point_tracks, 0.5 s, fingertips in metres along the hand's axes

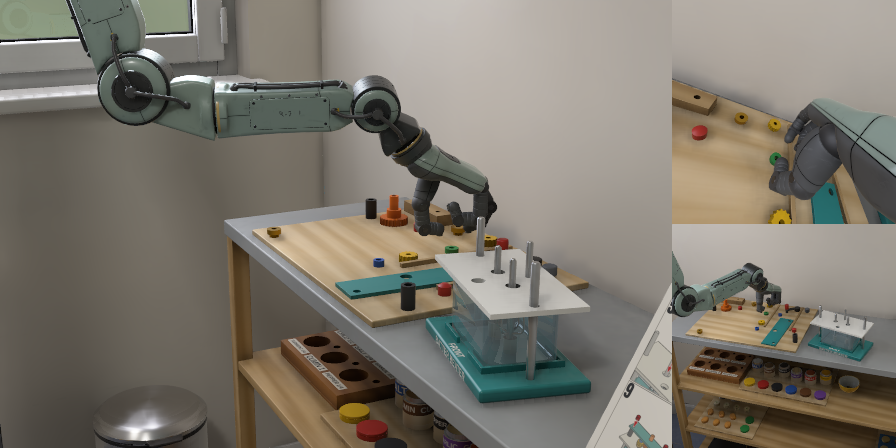R 187 18 1502, 5 92 38, 99 -9 10, 16, tips 22 31 129, 23 81 130, 8 53 89, -14 48 80. Camera 477, -1 -96 -28
0: (453.1, 162.7, 1.457)
1: (442.0, 235.8, 1.501)
2: (464.5, 233.6, 1.504)
3 thumb: (0.022, 0.031, 0.129)
4 index: (0.023, 0.081, 0.130)
5 middle: (0.008, 0.053, 0.089)
6 ring: (-0.014, 0.048, 0.080)

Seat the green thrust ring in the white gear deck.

0: (452.7, 175.2, 1.461)
1: (441.4, 247.7, 1.505)
2: (464.1, 245.4, 1.509)
3 thumb: (0.022, 0.032, 0.128)
